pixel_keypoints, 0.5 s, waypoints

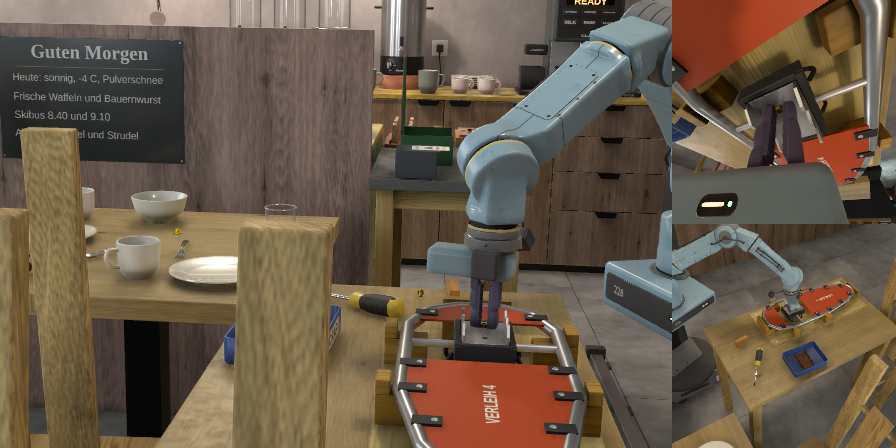R 190 117 1224, -3 98 21, 93 10 -36, 9. Base. Camera 445, 2 -98 -21

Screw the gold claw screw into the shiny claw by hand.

R653499497646636501649644493 B500500500
